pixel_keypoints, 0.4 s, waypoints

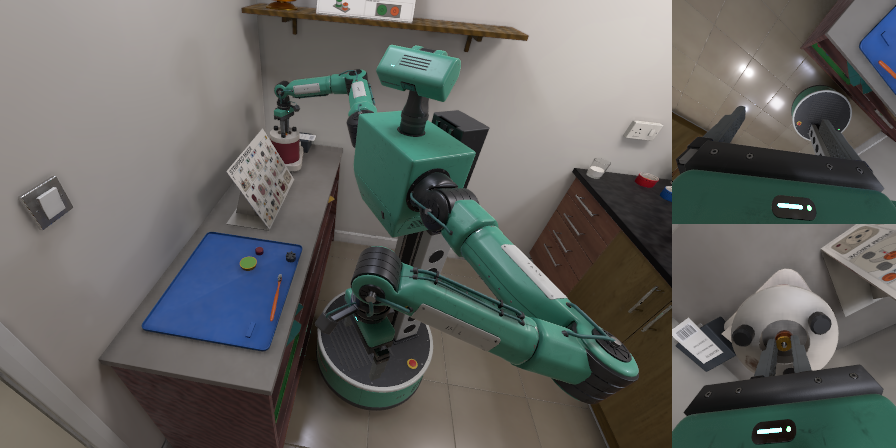R -269 -489 1683, -6 77 63, -48 53 -70, 21. L 51 242 638, -6 77 63, -36 -61 71, 110. Base. Camera 900, 7 -77 -63

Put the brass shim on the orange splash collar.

R447329503450362499447364508 L532625500512640500539725500 B500500500
